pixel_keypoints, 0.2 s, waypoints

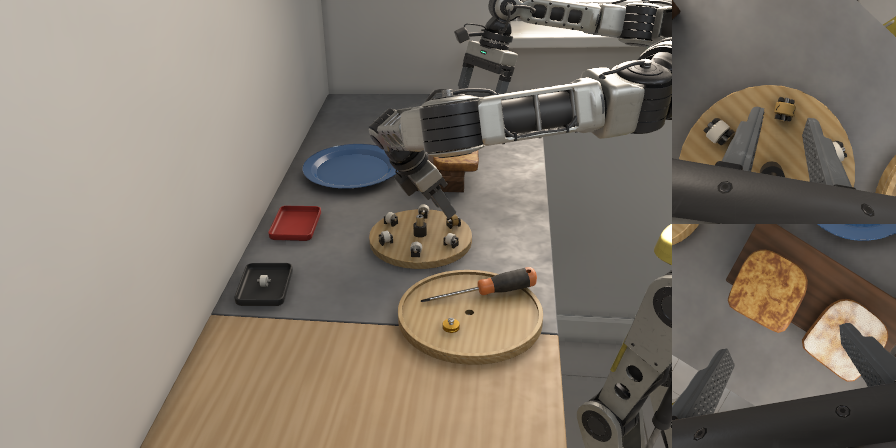R 312 -269 1740, -22 92 32, -53 -39 75, 100. L 209 -36 1538, 54 64 55, 31 46 -83, 38. Base. Camera 1686, -7 -86 -50

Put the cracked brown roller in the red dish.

R655236500 L583424510618496510606476509
